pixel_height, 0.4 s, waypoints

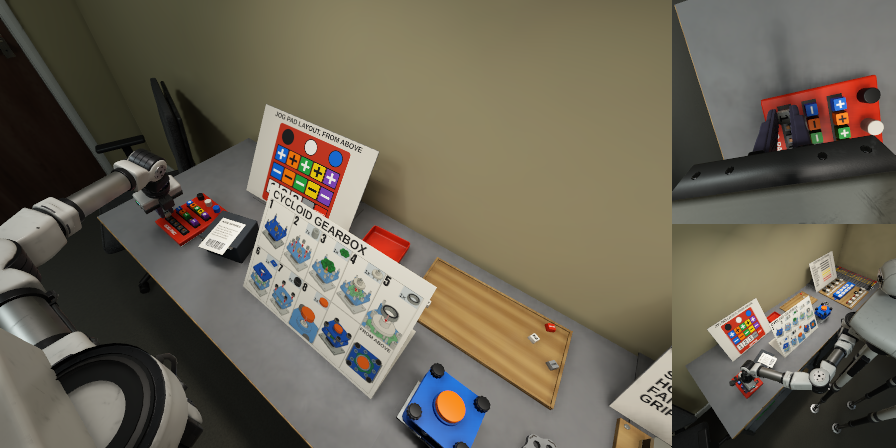R -505 671 651, -25 94 22, 64 -1 77, 17. Base. Camera 727, 2 74 67, 100 -2 0

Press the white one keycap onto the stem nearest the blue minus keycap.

R166213046500499500510 B500500500
